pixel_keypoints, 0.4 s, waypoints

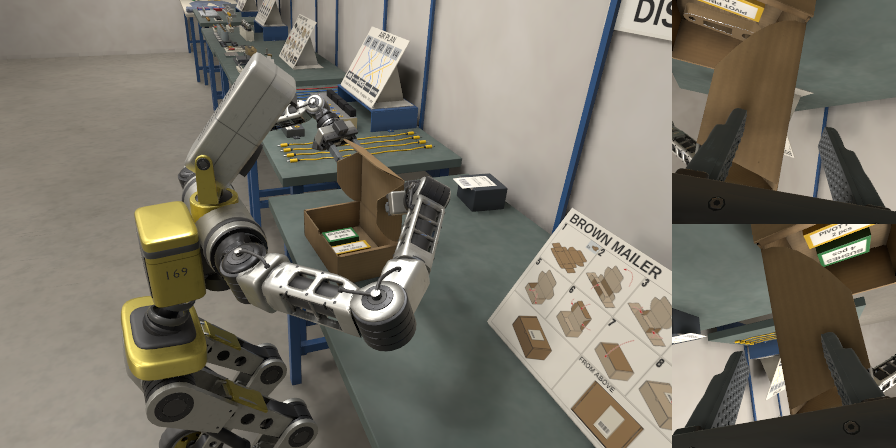R 157 -40 1160, -11 6 99, -99 8 -11, 61. L 49 -175 1399, 50 80 -34, 82 -30 49, 61. Base. Camera 724, 1 -87 -48

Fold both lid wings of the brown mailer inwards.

R584452534567459529547467517 L509361488531410469509414488 B500500500
